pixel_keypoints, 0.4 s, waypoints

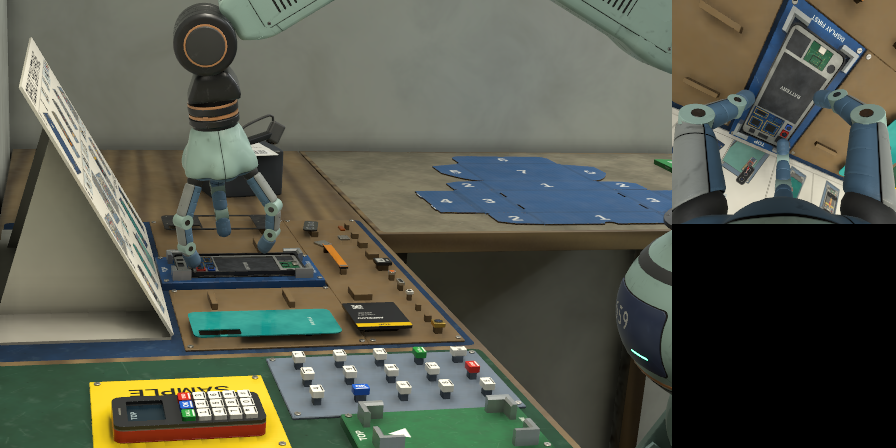R -132 19 1382, 7 92 37, 23 35 -91, 80, tips 0 -45 147, 39 23 146, -47 25 150. Base. Camera 435, 6 -96 -26

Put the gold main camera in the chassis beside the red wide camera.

R382380500387498498399540501t500501500i500500500m507498497 B500501500
